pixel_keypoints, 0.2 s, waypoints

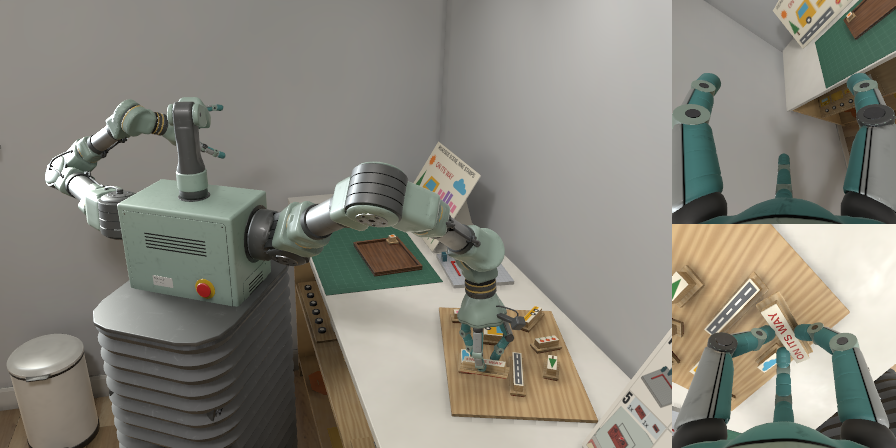R 301 272 1270, 13 93 34, -99 15 -5, 25, tips 0 -20 146, 19 11 147, -17 9 146. L -352 -250 1777, 75 11 66, 40 71 -57, 142, tips 0 82 147, 71 -41 147, -71 -41 147. Base. Camera 846, -1 -92 -40

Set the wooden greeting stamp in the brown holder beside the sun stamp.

R647590533668661527653668531t500501500i496497498m502500500 L338355500384395500368342500 B500500500
